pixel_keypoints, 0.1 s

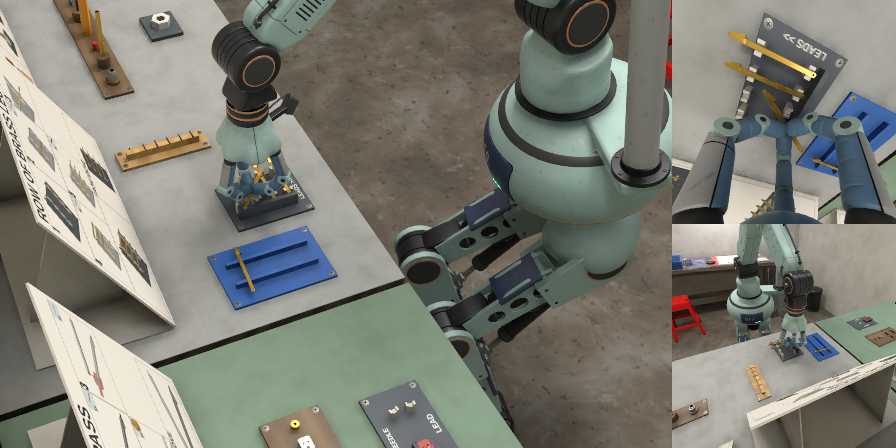R -130 -49 1686, -3 70 71, 34 68 -65, 1, tips 0 -6 132, 9 6 132, -7 4 132. Camera 2005, 4 -70 -71

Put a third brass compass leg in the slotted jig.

R411348508410434506416443509t500503498i496497497m504498497
